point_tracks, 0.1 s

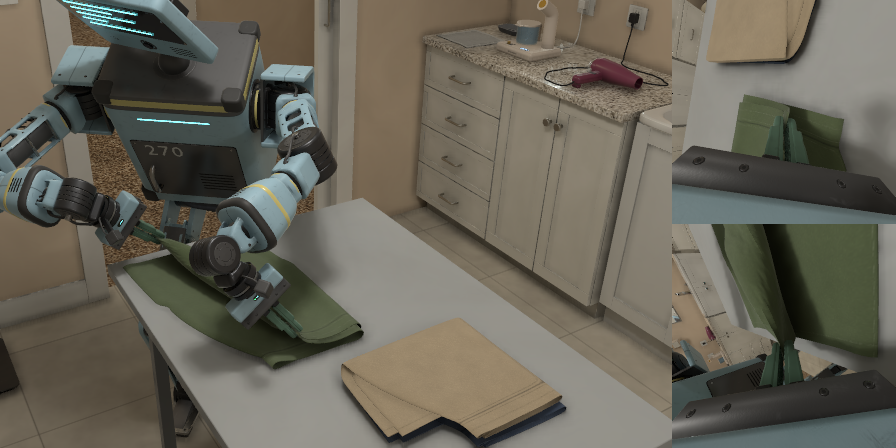R -393 28 1718, 64 38 67, -56 83 7, 4. L -80 193 1451, 64 66 40, -69 72 -10, 5. Base. Camera 1723, 2 -88 -48
0: (110.5, 214.8, 1.637)
1: (159.0, 231.1, 1.717)
2: (153.0, 240.3, 1.719)
10: (248.0, 286.7, 1.403)
11: (287.5, 332.2, 1.450)
12: (296.7, 322.4, 1.452)
base: (0.000, 0.000, 0.000)

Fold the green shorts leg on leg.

0: (105.2, 222.6, 1.639)
1: (154.3, 237.7, 1.718)
2: (148.1, 247.5, 1.720)
10: (245.0, 290.8, 1.404)
11: (286.2, 335.0, 1.450)
12: (293.6, 327.0, 1.452)
